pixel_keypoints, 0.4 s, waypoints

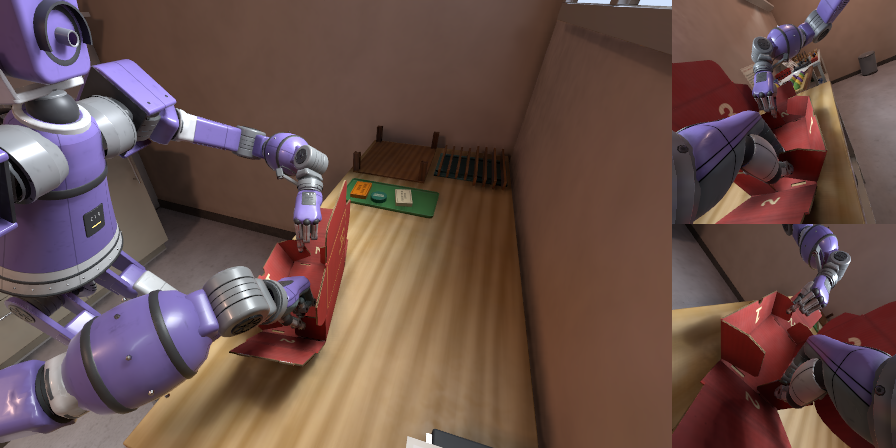R -66 188 591, 31 77 56, 17 -62 77, 0, tips 16 41 123, 17 53 125, 7 45 63, -10 43 55. L -86 56 764, -7 93 35, -8 -36 93, 0, tips 15 -41 124, 17 -52 125, 6 -45 63, -10 -43 56. Base. Camera 1372, -2 -81 -59

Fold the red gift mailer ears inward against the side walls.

R440584504464654500467636508t507526487i506473485m500500500r500500500 L476476512474540512474546512t505471485i506530484m500500500r500500500 B500500500
